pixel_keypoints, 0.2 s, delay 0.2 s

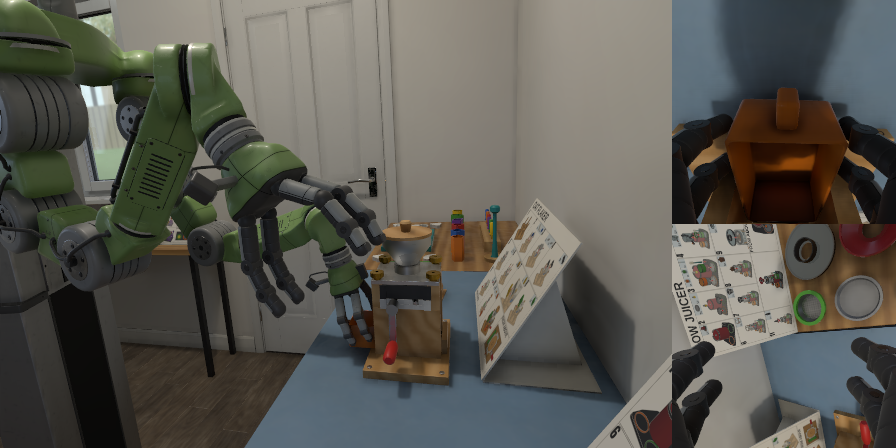R -14 48 431, 58 81 -11, -66 54 52, 112, tips 18 -64 147, 18 63 147, -18 63 147, -18 -64 147. L 62 222 909, 36 92 13, 26 -23 94, 85, tips 19 51 147, 18 -50 147, -18 -49 147, -18 51 147. Base. Camera 466, -8 -97 -21

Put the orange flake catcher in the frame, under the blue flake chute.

R421430500531516497447611503t500500500i500500500m500500500r500500500 L505576503529633506519668499t500503500i500496500m500496500r500504500 B500500500
